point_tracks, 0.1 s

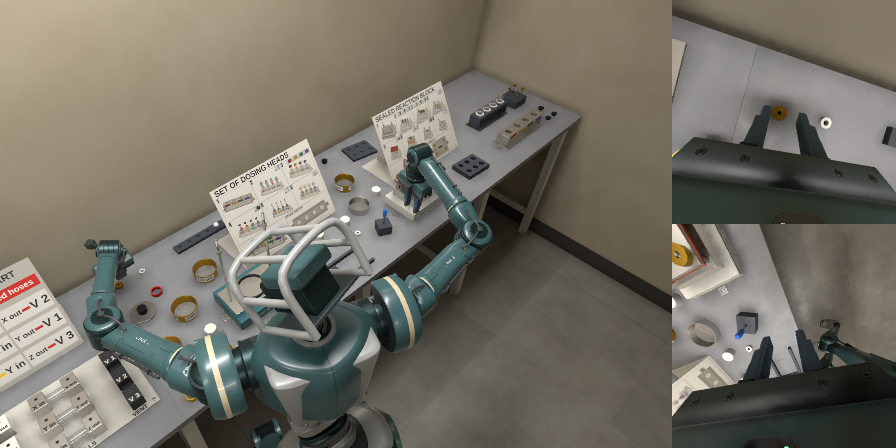R 250 -60 1578, 0 70 71, 57 59 -58, 33. L -710 169 1548, -30 44 85, 68 -52 51, 37. Base. Camera 2094, 0 -71 -71
0: (415.2, 176.7, 1.493)
1: (405.5, 200.3, 1.593)
2: (416.2, 209.4, 1.562)
10: (111.7, 261.3, 1.446)
11: (123.2, 270.2, 1.562)
12: (107.2, 280.3, 1.533)
base: (0.000, 0.000, 0.000)

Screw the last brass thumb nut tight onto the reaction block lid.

0: (415.2, 176.7, 1.493)
1: (405.5, 200.3, 1.594)
2: (416.1, 209.5, 1.563)
10: (110.9, 263.8, 1.450)
11: (123.8, 272.3, 1.566)
12: (107.2, 281.6, 1.540)
